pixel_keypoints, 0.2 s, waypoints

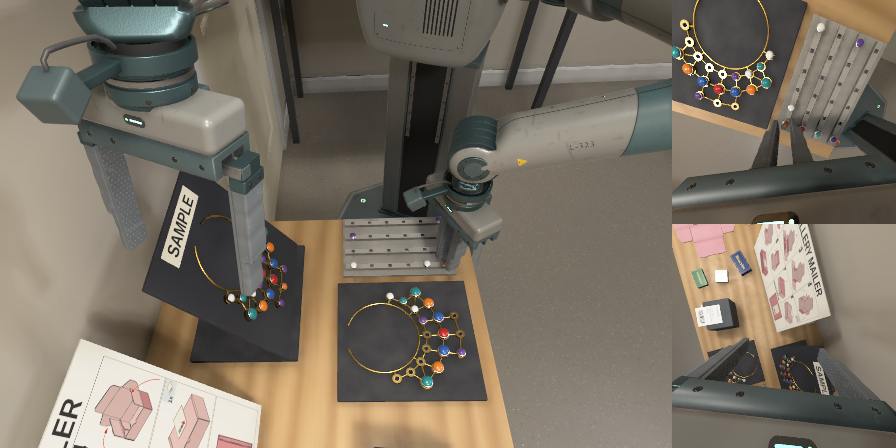R -142 30 423, -5 78 63, -92 -29 28, 128. L 201 61 782, 5 62 78, -45 -69 57, 18. Base. Camera 697, -5 -61 -79

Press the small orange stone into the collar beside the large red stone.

R329384497419582500295512500 L621485503603536503616559503 B500501500
